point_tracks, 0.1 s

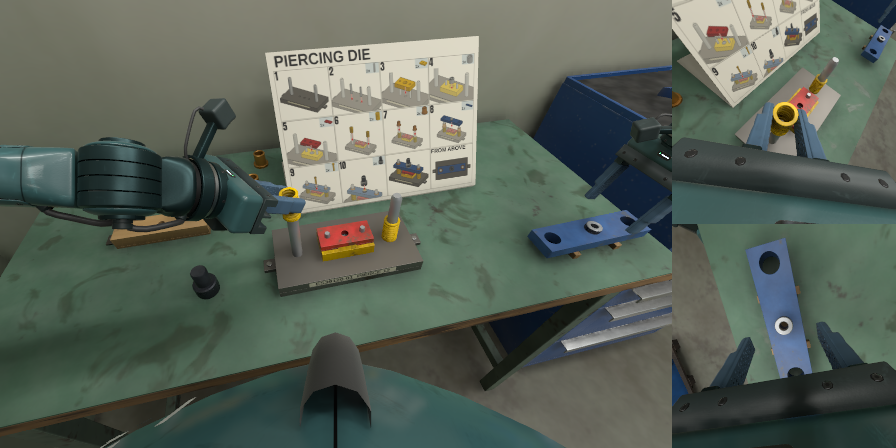R 486 -26 535, -24 71 67, -23 -71 67, 78. L -69 -36 444, 59 1 81, 68 54 -50, 27. Base. Head 0 47. Camera 1306, 0 -68 -73
0: (681.3, 148.2, 0.455)
1: (638.3, 228.0, 0.503)
2: (591.2, 190.2, 0.568)
10: (211.3, 189.8, 0.347)
11: (297.1, 206.2, 0.432)
12: (277.8, 190.2, 0.456)
base: (0.000, 0.000, 0.000)
head: (-0.001, 0.821)

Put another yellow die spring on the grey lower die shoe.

0: (681.2, 148.4, 0.456)
1: (638.2, 228.1, 0.503)
2: (591.2, 190.3, 0.568)
10: (217.4, 205.2, 0.365)
11: (293.3, 213.6, 0.457)
12: (284.9, 206.4, 0.467)
head: (-0.001, 0.820)
